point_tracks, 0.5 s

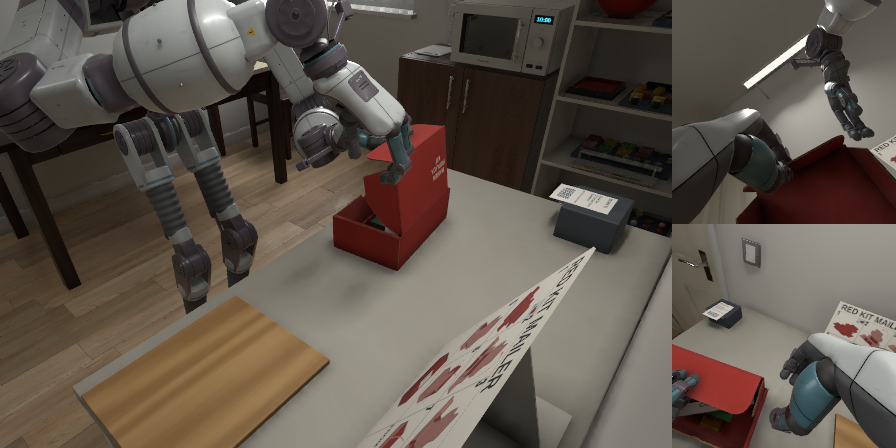R 61 -107 755, 3 60 80, 79 48 -39, 51, tips 21 22 153, 30 93 154, 6 93 155. L 124 -172 904, 77 43 -48, -7 79 60, 0, tips 22 -49 153, 30 -67 155, 6 -68 154. Base. Camera 565, -2 -84 -54
0: (374.7, 98.6, 0.659)
1: (354.6, 149.2, 0.769)
2: (389.7, 167.5, 0.741)
3: (0.021, 0.022, 0.153)
4: (0.030, 0.093, 0.154)
5: (0.006, 0.093, 0.155)
10: (350.5, 115.9, 0.961)
11: (397.3, 140.1, 0.910)
12: (398.9, 130.8, 0.898)
13: (0.022, -0.049, 0.153)
14: (0.030, -0.067, 0.155)
15: (0.006, -0.068, 0.154)
base: (0.000, 0.000, 0.000)

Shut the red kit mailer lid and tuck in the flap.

0: (397.9, 84.7, 0.698)
1: (375.9, 137.0, 0.806)
2: (411.2, 151.7, 0.779)
5: (0.005, 0.093, 0.154)
10: (351.2, 118.0, 0.961)
11: (398.1, 143.0, 0.912)
12: (399.8, 133.9, 0.900)
13: (0.026, -0.083, 0.136)
14: (0.029, -0.041, 0.143)
15: (0.006, -0.057, 0.149)
